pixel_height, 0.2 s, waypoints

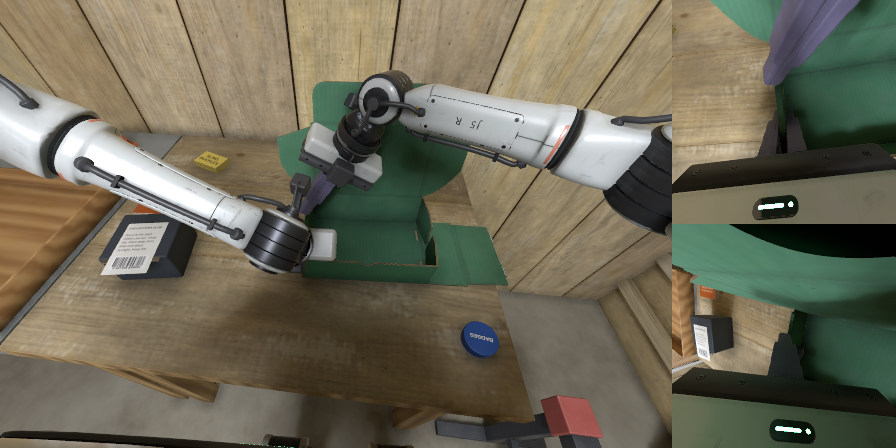R -59 391 383, -48 87 8, 87 49 -4, 0. L -59 463 340, 3 82 57, 100 0 -6, 9. Base. Camera 482, 0 76 65, 100 0 0

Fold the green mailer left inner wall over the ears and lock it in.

R309215063498500496500 L306246014496500501500 B500500500
